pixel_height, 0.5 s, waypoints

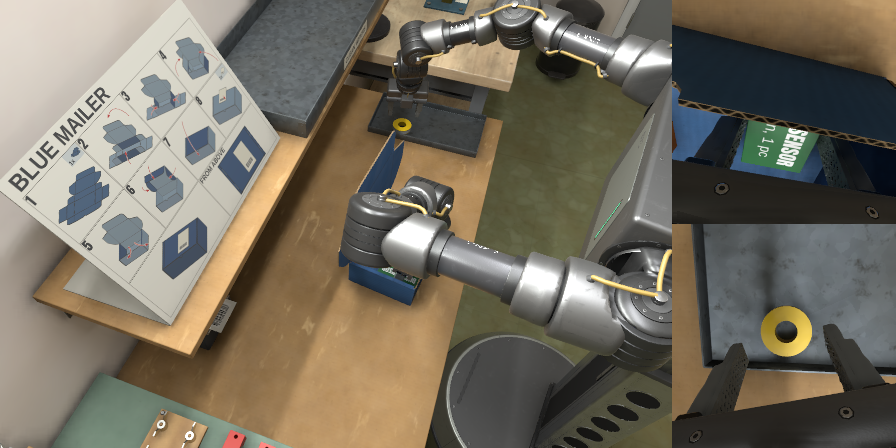R 200 999 1147, 3 97 24, 100 0 -10, 67. L 159 1052 634, -16 98 8, -44 0 -90, 59. Base. Camera 1073, 0 80 59, 100 0 0

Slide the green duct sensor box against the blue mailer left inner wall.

L396268025500500500496 B500500500
